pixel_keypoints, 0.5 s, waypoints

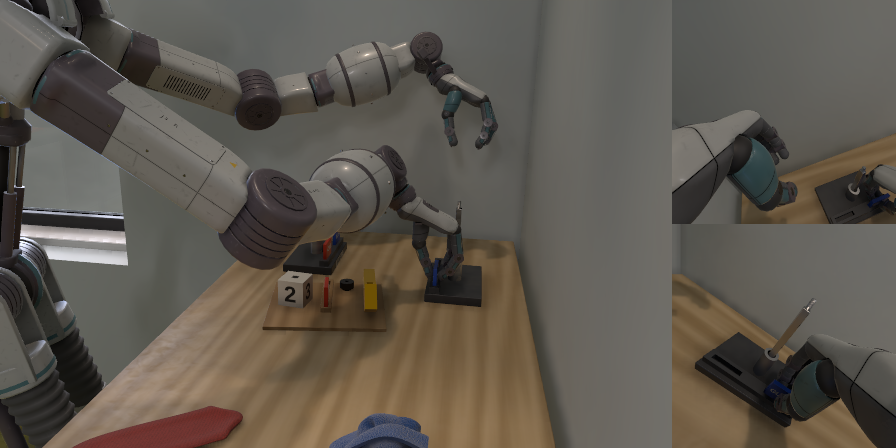R 218 98 1369, 3 96 28, 99 2 -17, 6, tips 22 45 154, 34 72 155, 9 70 155. L 316 -204 1518, -8 99 -8, -98 -6 20, 41, tips 21 -28 153, 30 -88 154, 6 -89 154. Base. Camera 549, 0 -96 -29

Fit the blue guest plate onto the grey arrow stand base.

R595462490583542491604542490t500489499i500512499m500512499 L632301500615372501643373500t500500500 B500500500
